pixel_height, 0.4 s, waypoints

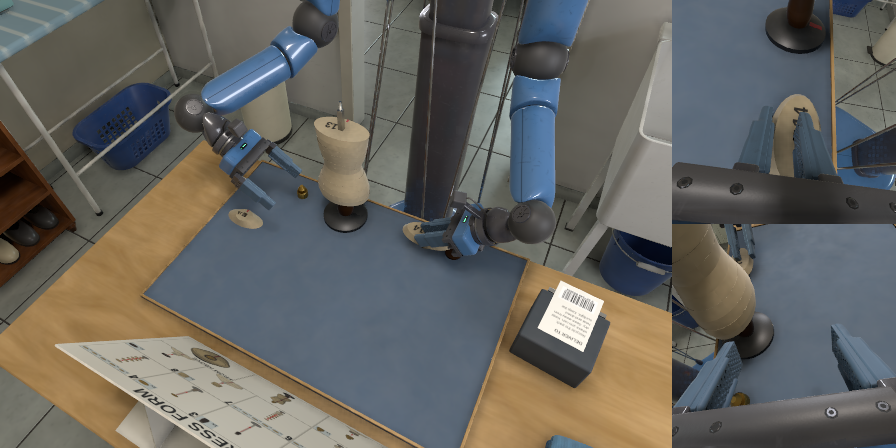R -144 692 658, 73 55 -40, -48 1 -88, 89. L 147 767 581, -69 62 38, 48 0 88, 23. Base. Camera 821, -4 78 63, 100 5 0

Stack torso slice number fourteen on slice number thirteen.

R281186129500500500500 L428226064500501500540 B500500500
